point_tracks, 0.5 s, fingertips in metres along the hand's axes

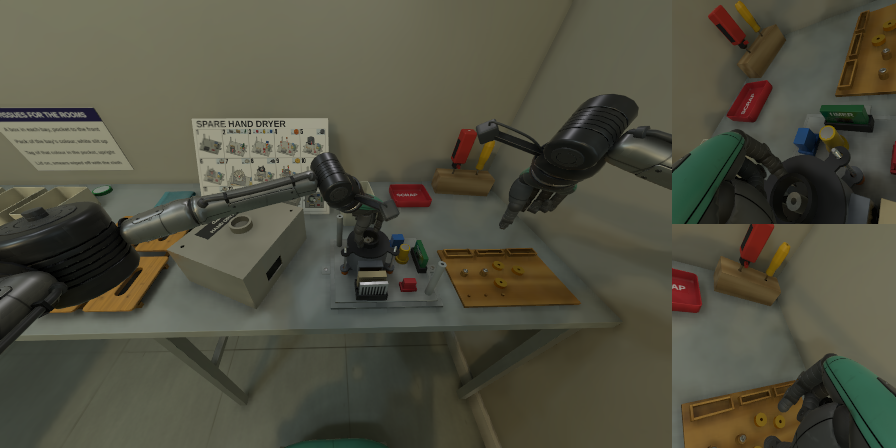R 344 -13 449, -1 75 66, 68 -48 55, 15, tips 15 26 124, 15 67 126, 6 44 74, -10 40 66, -21 39 60. L 77 29 534, 2 76 65, -67 49 -55, 28, tips 15 -17 124, 16 -75 125, 7 -45 63, -10 -43 56, -22 -42 51. Base. Camera 480, 0 -75 -66
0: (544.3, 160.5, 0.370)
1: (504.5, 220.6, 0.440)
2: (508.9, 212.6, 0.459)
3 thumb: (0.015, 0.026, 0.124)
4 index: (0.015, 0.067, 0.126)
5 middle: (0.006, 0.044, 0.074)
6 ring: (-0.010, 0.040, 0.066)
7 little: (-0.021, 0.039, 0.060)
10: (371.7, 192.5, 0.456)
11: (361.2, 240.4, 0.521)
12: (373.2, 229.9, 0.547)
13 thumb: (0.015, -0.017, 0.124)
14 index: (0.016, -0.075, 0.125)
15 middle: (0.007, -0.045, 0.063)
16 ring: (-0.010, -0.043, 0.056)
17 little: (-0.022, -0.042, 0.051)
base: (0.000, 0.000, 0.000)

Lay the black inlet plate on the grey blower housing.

0: (542.7, 167.5, 0.380)
1: (506.3, 227.8, 0.444)
2: (506.4, 214.7, 0.475)
3 thumb: (0.015, 0.017, 0.124)
4 index: (0.015, 0.076, 0.125)
5 middle: (0.006, 0.044, 0.073)
10: (371.7, 193.4, 0.457)
11: (361.1, 241.1, 0.523)
12: (373.1, 230.6, 0.549)
13 thumb: (0.015, -0.015, 0.124)
14 index: (0.016, -0.076, 0.125)
